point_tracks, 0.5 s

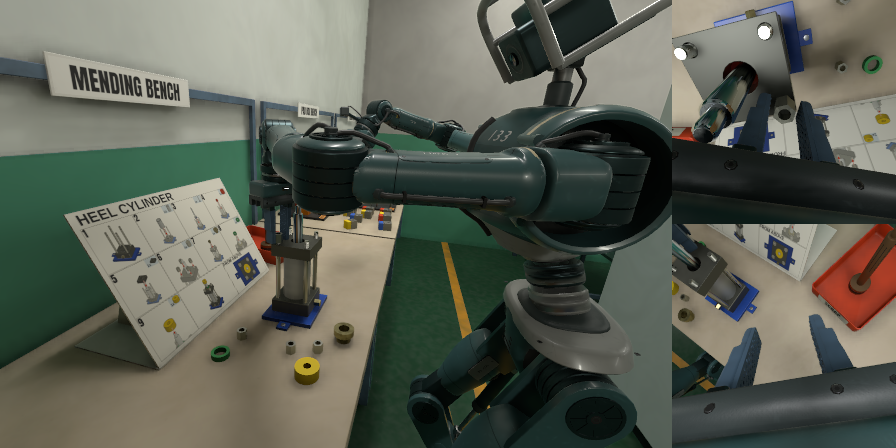R 7 -164 933, -58 81 -9, -52 -28 81, 49. L -125 25 698, -5 96 29, -64 19 -74, 27. Base. Camera 430, 5 -95 -30
0: (361.4, 133.8, 0.944)
1: (344.0, 167.9, 0.905)
2: (331.4, 164.7, 0.961)
10: (276.8, 179.3, 0.663)
11: (268.3, 237.0, 0.680)
12: (285.2, 232.2, 0.715)
base: (0.000, 0.000, 0.000)

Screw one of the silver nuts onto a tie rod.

0: (361.4, 133.7, 0.944)
1: (344.0, 167.9, 0.905)
2: (331.5, 164.6, 0.961)
10: (277.0, 178.8, 0.662)
11: (278.2, 237.8, 0.676)
12: (275.1, 230.6, 0.719)
